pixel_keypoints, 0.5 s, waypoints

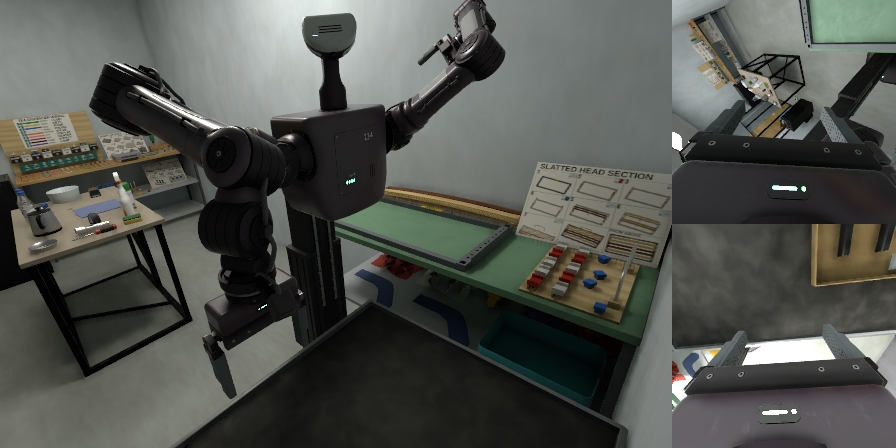R -97 193 471, 9 91 41, -72 34 -60, 110. L 325 -535 1177, -66 46 59, 24 88 -42, 110. Base. Camera 1441, -9 -91 -40

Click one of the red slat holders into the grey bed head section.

R415598501467665501389745501 L622235494598293491590262507 B500500500
